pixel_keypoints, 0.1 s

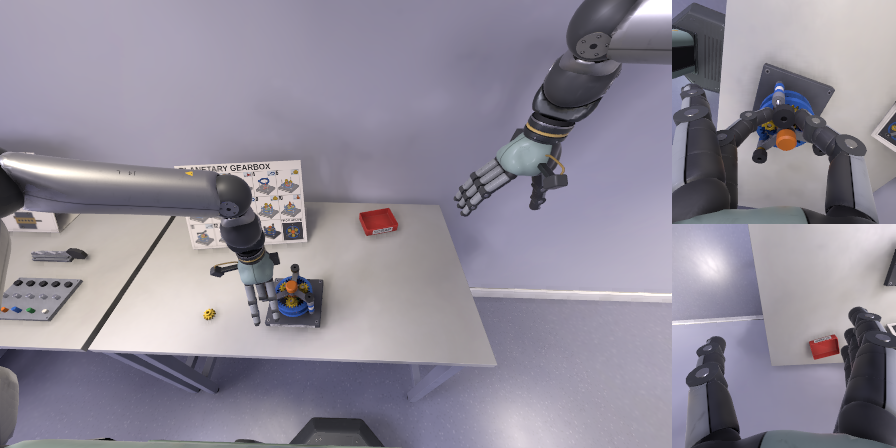R 337 -44 516, 0 68 73, -100 -2 2, 126, tips 0 -75 145, 23 74 147, 0 74 147, -23 74 147. L -185 167 658, -1 68 73, -22 -71 66, 20, tips 0 20 145, 23 -87 142, 0 -18 147, -23 -87 142. Base. Camera 743, 0 -68 -73

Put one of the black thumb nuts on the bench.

R694389500697468500626466500i500500500m500500500 L408542518420576508420588523t500493498i500496497m500514495r500496497 B500500500
